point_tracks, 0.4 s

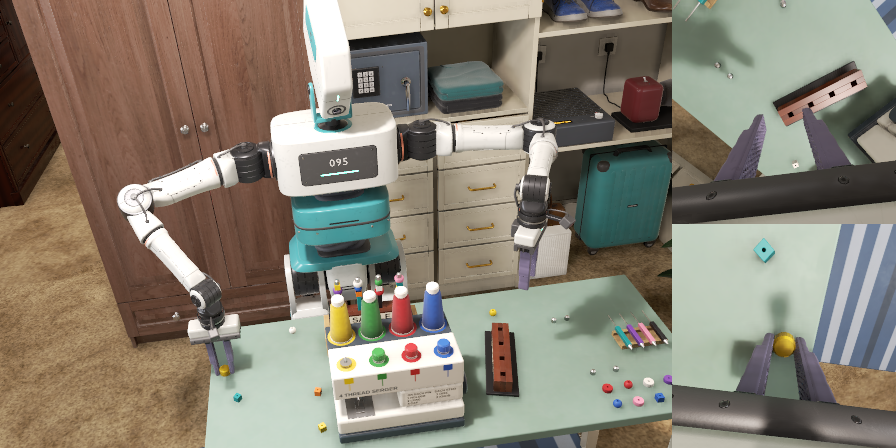R -302 392 1775, 9 84 54, -99 13 -4, 28. L 481 135 1646, 9 84 53, -48 50 -72, 50. Base. Camera 1270, -9 -84 -54
0: (215.3, 334.5, 1.710)
1: (232.5, 366.4, 1.776)
2: (214.8, 368.8, 1.774)
10: (529.6, 237.2, 1.582)
11: (522.3, 284.8, 1.621)
12: (530.0, 269.1, 1.671)
base: (0.000, 0.000, 0.000)

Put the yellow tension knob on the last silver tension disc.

0: (214.8, 333.1, 1.707)
1: (230.1, 365.5, 1.771)
2: (216.2, 367.4, 1.770)
10: (529.7, 237.1, 1.582)
11: (522.3, 284.7, 1.621)
12: (530.0, 269.1, 1.671)
